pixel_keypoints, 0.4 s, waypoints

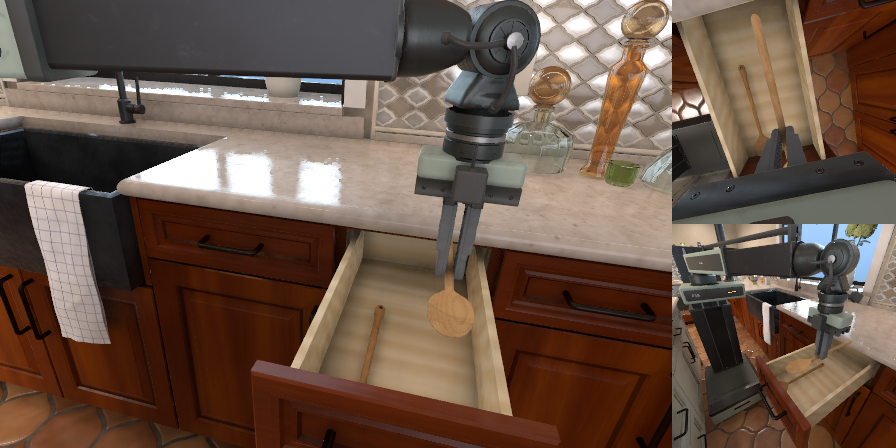R 143 52 495, -4 91 42, 97 14 -20, 10. Camera 1201, 4 -91 -42

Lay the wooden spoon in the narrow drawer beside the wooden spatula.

R616539589593652578608656583
